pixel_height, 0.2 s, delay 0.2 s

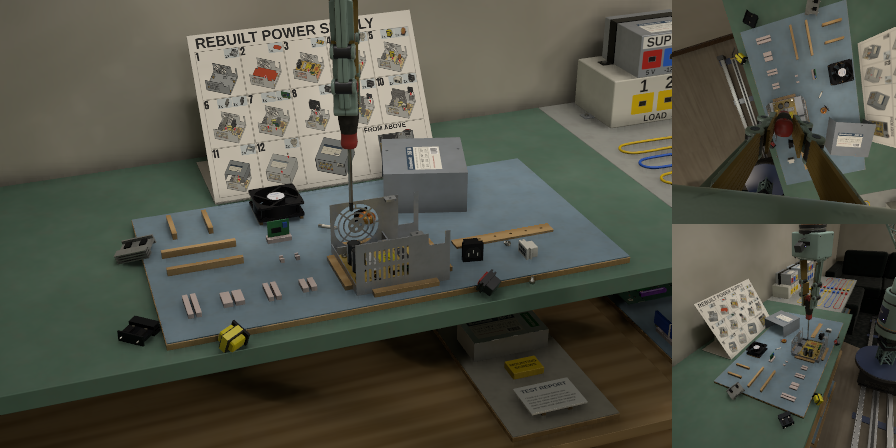R -2 515 1389, 0 100 -2, 10 2 99, 30. Base. Camera 816, -2 46 89, 100 3 0

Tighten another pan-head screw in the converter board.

R348098298500442500491 B500500500
